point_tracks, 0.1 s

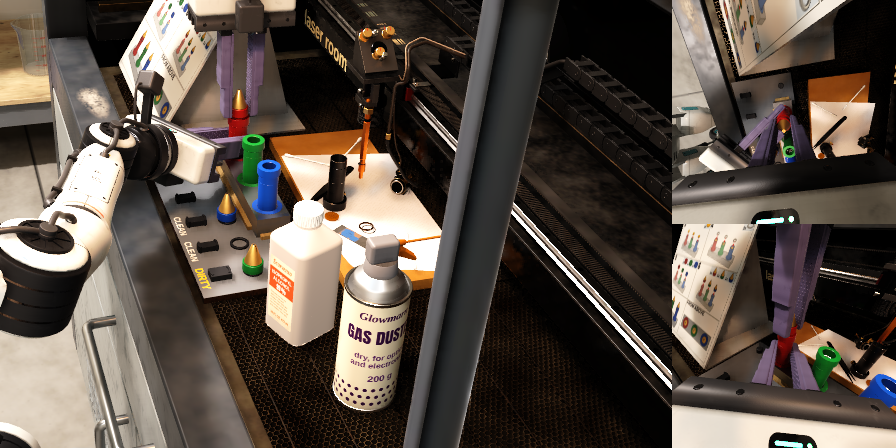R -133 -115 1325, 51 -14 85, 82 38 -43, 24. L -130 -159 1292, -8 82 56, 94 -13 33, 24. Base. Camera 726, 8 -82 -57
0: (181.9, 145.8, 1.223)
1: (225.7, 133.8, 1.335)
2: (250.4, 144.7, 1.316)
10: (240.6, 19.8, 1.225)
11: (253.8, 102.8, 1.299)
12: (222.1, 105.7, 1.285)
base: (0.000, 0.000, 0.000)

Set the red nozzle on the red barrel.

0: (181.3, 145.9, 1.224)
1: (228.5, 135.3, 1.333)
2: (245.8, 142.9, 1.320)
10: (240.8, 20.5, 1.225)
11: (251.2, 106.4, 1.292)
12: (225.9, 102.7, 1.294)
